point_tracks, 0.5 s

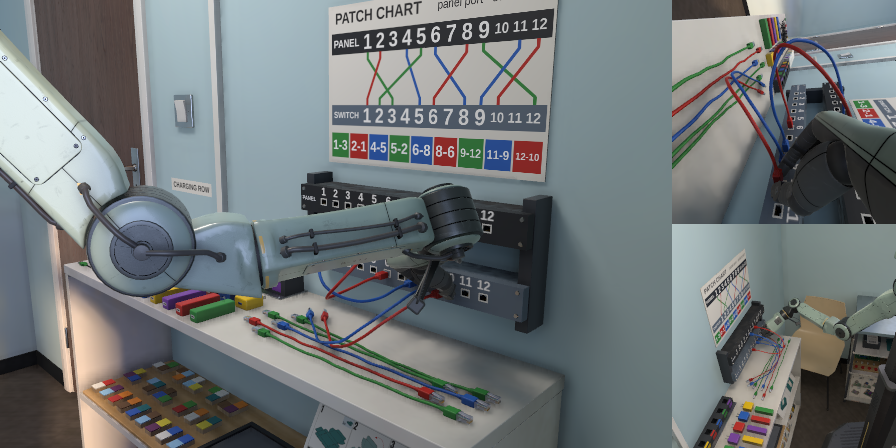R 164 103 921, 52 55 65, -62 -28 73, 1, tips 18 41 148, 22 68 149, 9 54 75, -13 51 67. Base. Camera 411, 0 -98 -20
0: (404.4, 248.4, 0.843)
1: (442.9, 290.3, 0.913)
2: (432.8, 285.4, 0.929)
3: (0.018, 0.041, 0.148)
4: (0.022, 0.068, 0.149)
5: (0.009, 0.054, 0.075)
6: (-0.013, 0.051, 0.067)
base: (0.000, 0.000, 0.000)

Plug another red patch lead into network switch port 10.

0: (400.3, 249.6, 0.837)
1: (439.2, 291.4, 0.907)
2: (429.8, 286.9, 0.922)
3: (0.021, 0.054, 0.144)
4: (0.023, 0.058, 0.146)
6: (-0.014, 0.051, 0.067)
